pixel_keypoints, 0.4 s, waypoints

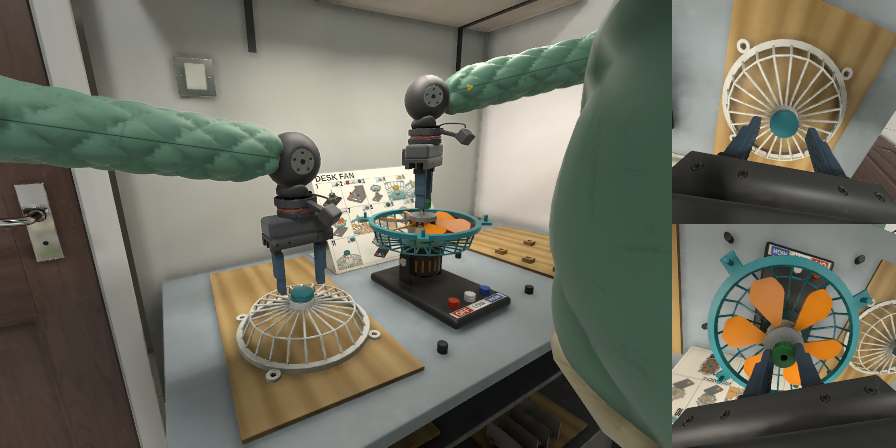R 190 -50 687, 4 97 25, -53 23 -81, 30. L -60 100 553, 4 96 26, -86 17 -48, 62. Base. Camera 1139, -3 -96 -26

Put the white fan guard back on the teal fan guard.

R587390506587471498582476514 L461507513444613513486594511 B500500500
